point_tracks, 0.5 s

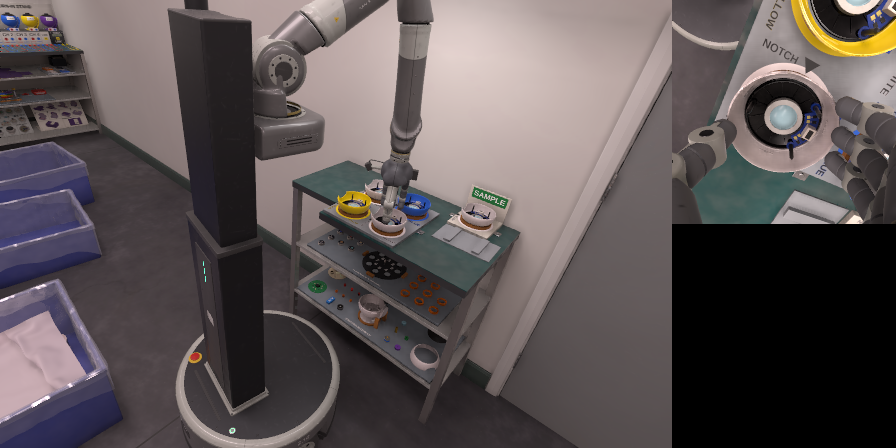R 178 -49 1229, -9 84 53, 28 -49 83, 91, tips 0 -58 176, 30 56 178, 0 57 178, -30 55 178. Base. Camera 674, 9 -84 -53
0: (395.2, 175.0, 1.165)
1: (386.0, 216.0, 1.183)
2: (391.6, 200.7, 1.275)
3: (0.000, -0.058, 0.176)
4: (0.030, 0.056, 0.178)
5: (0.000, 0.057, 0.178)
6: (-0.030, 0.055, 0.178)
base: (0.000, 0.000, 0.000)

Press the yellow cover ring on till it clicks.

0: (377.2, 164.2, 1.197)
1: (368.6, 204.2, 1.215)
2: (375.1, 190.3, 1.306)
3: (0.000, -0.057, 0.176)
4: (0.030, 0.055, 0.178)
5: (0.000, 0.056, 0.178)
6: (-0.030, 0.056, 0.178)
